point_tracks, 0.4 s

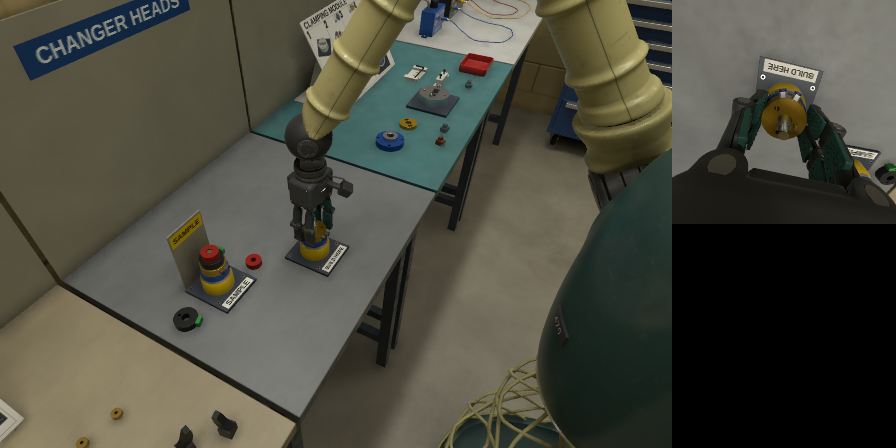R -49 8 964, 0 72 70, -55 58 -60, 51. Camera 755, 0 -72 -70
0: (310.3, 183.4, 0.881)
1: (321.9, 217.2, 0.986)
2: (302.9, 236.5, 0.943)

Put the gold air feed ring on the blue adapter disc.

0: (309.9, 179.7, 0.873)
1: (324.1, 211.7, 0.984)
2: (299.6, 236.4, 0.929)
